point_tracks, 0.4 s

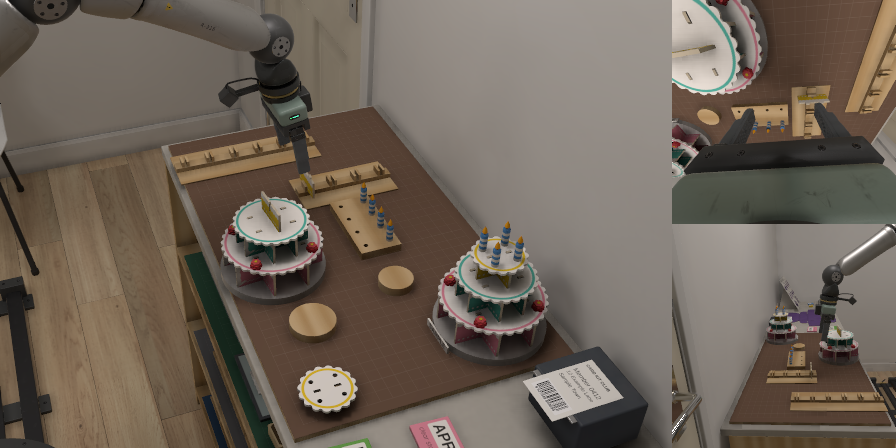R -74 -126 1523, 13 74 66, -39 -57 72, 86. Base. Camera 1004, 1 -79 -62
0: (280.1, 92.7, 1.444)
1: (303.3, 166.7, 1.485)
2: (281.7, 135.3, 1.562)
base: (0.000, 0.000, 0.000)

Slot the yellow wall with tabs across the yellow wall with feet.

0: (301.5, 93.3, 1.531)
1: (313.6, 166.0, 1.567)
2: (294.0, 136.0, 1.645)
